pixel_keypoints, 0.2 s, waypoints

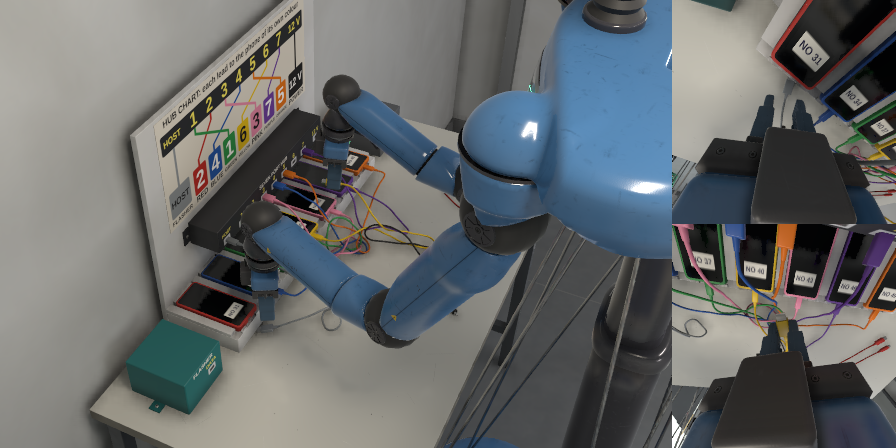R -4 -95 1861, -7 73 69, 10 -68 73, 15. L -135 164 1700, -1 75 66, -6 -66 75, 29. Base. Camera 2106, 1 -75 -66

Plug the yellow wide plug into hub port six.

R479338519478410520481402513 L427556503431607503430634503 B500500500
